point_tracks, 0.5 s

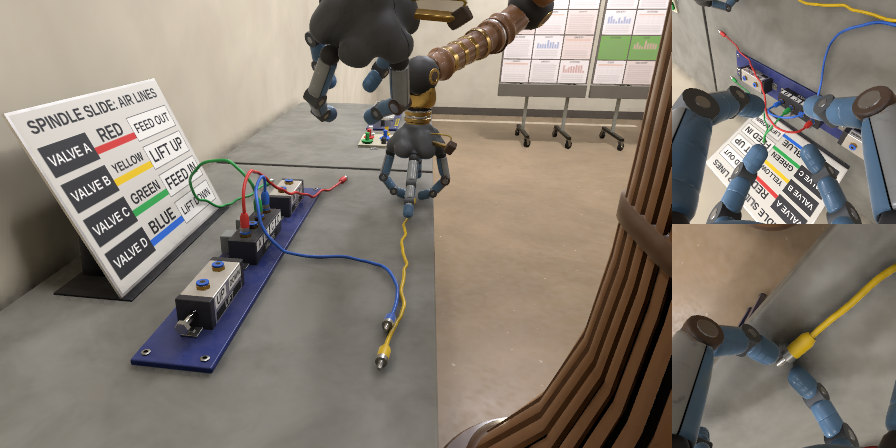R 183 -62 1228, 0 93 37, -98 -8 20, 20, tips 0 -20 162, 146 0 158, 0 20 163, -146 0 157. L 20 -178 715, -11 47 88, 71 66 -26, 60, tips 0 40 179, 40 0 179, 0 -40 179, -40 0 179. Base. Camera 414, 0 -93 -38
0: (414.9, 147.4, 1.183)
1: (420.5, 197.7, 1.224)
2: (403.5, 196.5, 1.232)
3: (0.000, -0.020, 0.162)
4: (0.146, 0.000, 0.158)
5: (0.000, 0.020, 0.163)
6: (-0.146, 0.000, 0.157)
10: (364.0, 24.8, 0.610)
11: (370.9, 111.8, 0.705)
12: (329.2, 77.4, 0.725)
13: (0.000, 0.040, 0.179)
14: (0.040, 0.000, 0.179)
15: (0.000, -0.040, 0.179)
16: (-0.040, 0.000, 0.179)
base: (0.000, 0.000, 0.000)

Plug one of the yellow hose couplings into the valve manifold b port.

0: (414.9, 149.1, 1.186)
1: (420.4, 199.1, 1.227)
2: (403.4, 197.9, 1.235)
10: (364.2, 24.8, 0.610)
11: (371.0, 111.8, 0.705)
12: (329.4, 77.3, 0.725)
14: (0.041, 0.000, 0.179)
15: (0.000, -0.041, 0.179)
